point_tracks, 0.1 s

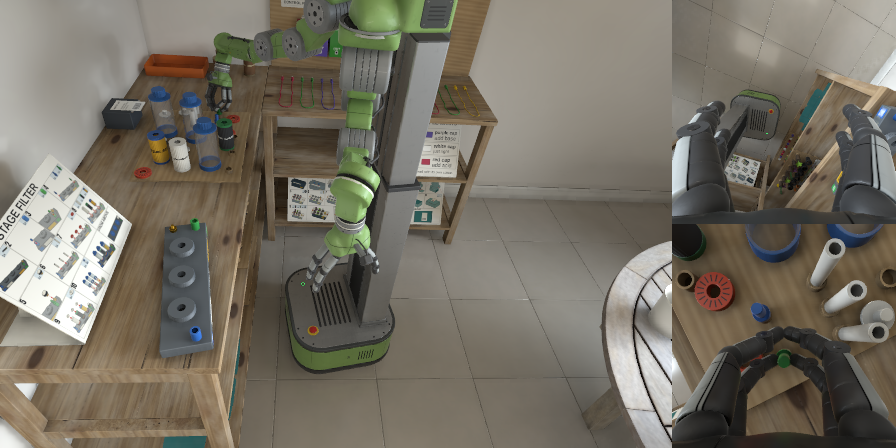R -501 -486 1797, -23 92 32, -93 -30 22, 0, tips 18 -6 146, 18 7 146, -18 13 147, -18 -14 147. L 16 110 974, -8 73 68, -91 23 -35, 126, tips 18 74 147, 18 -74 147, -18 -74 147, -18 74 147. Base. Camera 965, 8 -73 -68
0: (219.7, 77.9, 1.759)
1: (217.8, 107.9, 1.795)
2: (213.7, 106.7, 1.799)
3: (0.018, -0.006, 0.146)
4: (0.018, 0.007, 0.146)
5: (-0.018, 0.013, 0.147)
6: (-0.018, -0.014, 0.147)
10: (347.3, 233.9, 0.892)
11: (312.5, 280.2, 0.949)
12: (370.4, 262.9, 1.000)
13: (0.018, 0.074, 0.147)
14: (0.018, -0.074, 0.147)
15: (-0.018, -0.074, 0.147)
16: (-0.018, 0.074, 0.147)
base: (0.000, 0.000, 0.000)

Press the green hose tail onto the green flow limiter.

0: (219.7, 77.9, 1.758)
1: (217.8, 107.8, 1.794)
2: (213.7, 106.7, 1.799)
3: (0.018, -0.004, 0.145)
4: (0.018, 0.004, 0.144)
5: (-0.018, 0.007, 0.145)
6: (-0.018, -0.008, 0.145)
10: (347.3, 234.0, 0.892)
11: (312.5, 280.2, 0.949)
12: (370.5, 262.9, 1.000)
